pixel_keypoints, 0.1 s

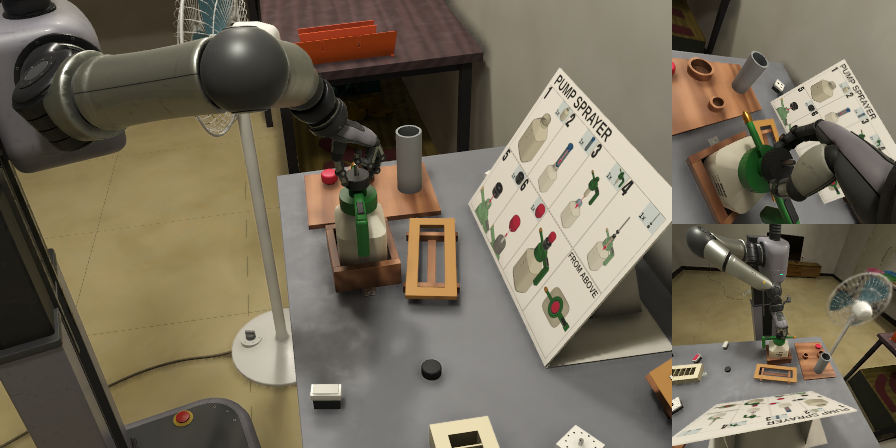R 31 -82 1143, 0 83 56, 92 -22 32, 32, tips 1 17 103, 21 58 105, 7 64 105, -9 35 47. Base. Camera 796, -8 -81 -59

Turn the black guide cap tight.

R521333497509430508530431492t519514498i498497499m497487497r500500500 B500500500
